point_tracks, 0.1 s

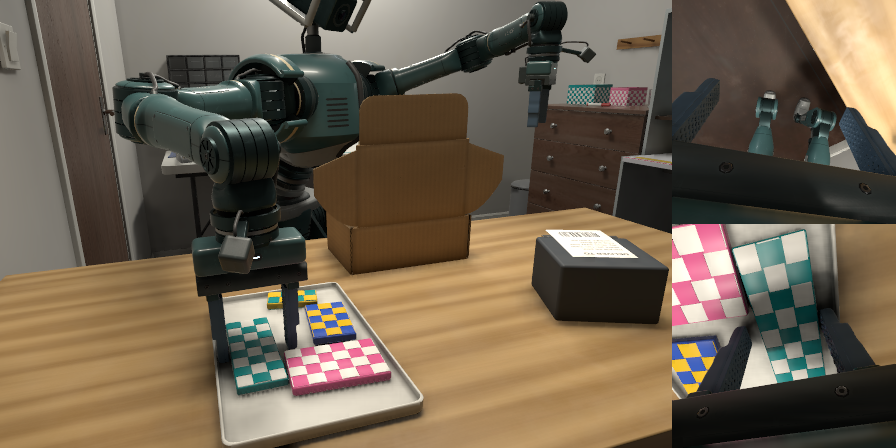R -86 130 510, 3 96 28, -95 11 -28, 64. L 447 -232 1032, 2 96 29, -51 26 -82, 110. Base. Camera 288, -2 -96 -29
0: (247.0, 237.1, 0.477)
1: (293.4, 334.1, 0.522)
2: (217.3, 348.3, 0.499)
10: (542.0, 61.3, 0.998)
11: (531.5, 120.7, 0.979)
12: (540.7, 116.3, 1.086)
base: (0.000, 0.000, 0.000)

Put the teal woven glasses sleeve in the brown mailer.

0: (246.3, 237.1, 0.477)
1: (288.0, 335.0, 0.521)
2: (221.9, 347.4, 0.500)
